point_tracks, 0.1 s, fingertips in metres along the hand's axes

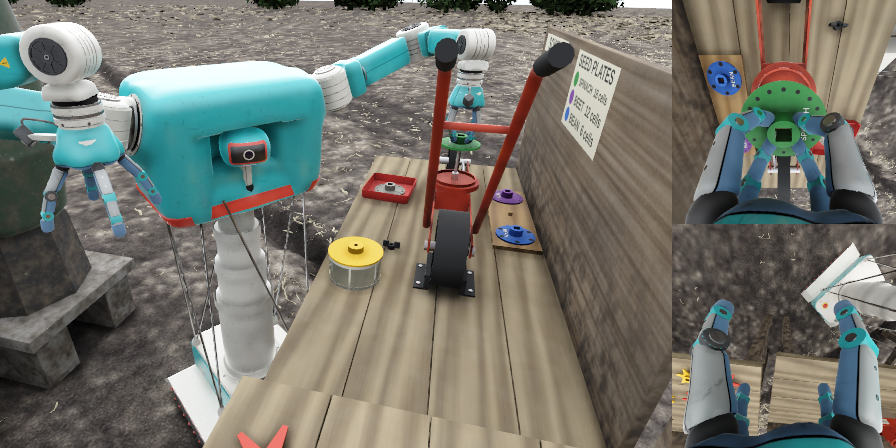R -336 -21 629, -1 88 47, 78 -29 56, 126, tips 0 -73 123, 72 0 123, 0 72 123, -72 0 123. L 314 -220 1084, -2 88 47, -86 23 -46, 27, tips 0 22 123, 23 0 123, 0 -18 123, -18 0 122. Base. Camera 1302, 1 -88 -47
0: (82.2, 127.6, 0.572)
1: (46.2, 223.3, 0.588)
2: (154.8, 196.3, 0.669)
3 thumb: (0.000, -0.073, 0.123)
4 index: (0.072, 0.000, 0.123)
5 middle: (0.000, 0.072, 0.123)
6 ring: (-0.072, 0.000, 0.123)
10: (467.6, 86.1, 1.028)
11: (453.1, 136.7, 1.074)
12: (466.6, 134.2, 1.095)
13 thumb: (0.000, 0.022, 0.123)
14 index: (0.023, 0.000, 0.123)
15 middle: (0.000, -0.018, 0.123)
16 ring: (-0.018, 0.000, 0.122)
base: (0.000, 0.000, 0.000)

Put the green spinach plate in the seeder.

0: (82.3, 127.7, 0.572)
1: (46.2, 223.4, 0.588)
2: (154.8, 196.4, 0.669)
10: (466.0, 97.7, 1.042)
11: (453.9, 146.8, 1.090)
12: (463.0, 145.0, 1.105)
13 thumb: (0.000, 0.006, 0.116)
14 index: (0.001, 0.003, 0.112)
15 middle: (0.003, 0.000, 0.114)
16 ring: (-0.003, 0.003, 0.115)
